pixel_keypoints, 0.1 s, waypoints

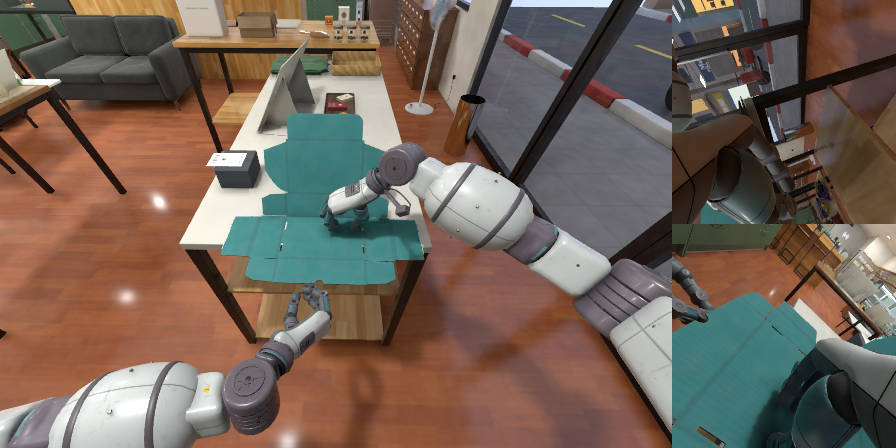R 25 5 745, -1 55 84, -100 -4 1, 34, tips 21 31 153, 30 85 154, 5 85 154. L -84 181 653, -28 -42 86, -96 18 -23, 4, tips 21 -46 153, 30 -70 155, 6 -70 154. Base. Head 0 47. Camera 1373, 0 -68 -73

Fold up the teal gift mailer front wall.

R511467511519506509497505510t500500500i500502501m501500500 L473632483459580487470578486t500500500i500500499m500500500 B500500500 E499500
